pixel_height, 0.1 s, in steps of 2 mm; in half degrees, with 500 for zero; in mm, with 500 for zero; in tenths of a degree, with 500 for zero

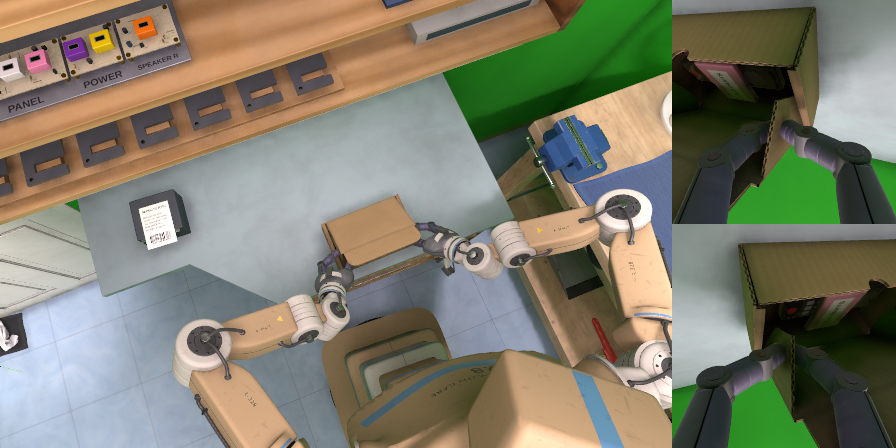R 196 1111 271, -54 70 48, -82 -30 -48, 0, tips 0 -5 145, 0 8 146. L 16 1108 206, 9 69 72, -94 31 -18, 0, tips 0 4 144, 0 -9 146. Base. Camera 2087, 1 97 25, 100 -1 0

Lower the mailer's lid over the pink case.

R408228487500499501500t500520489i500468479 L337253487500502500500t500483491i500532480
